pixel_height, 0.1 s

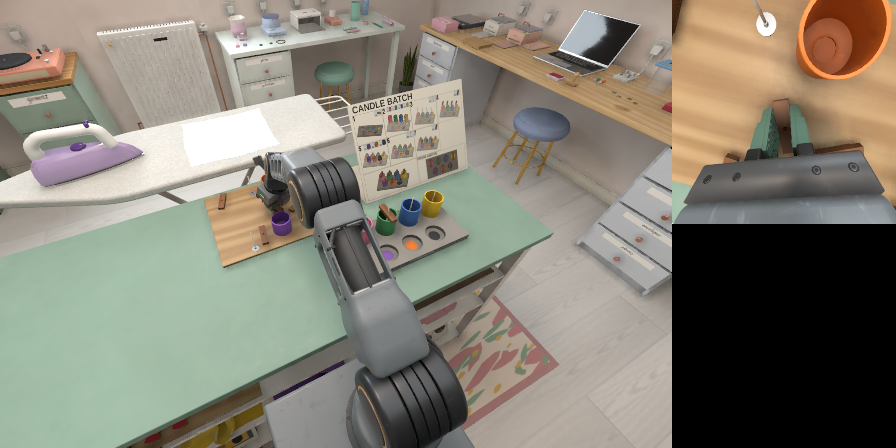R -197 658 681, -28 93 24, 66 0 76, 17. Base. Head -26 48. Camera 687, 0 74 67, 100 0 0

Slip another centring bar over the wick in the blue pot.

R274195058500501500491
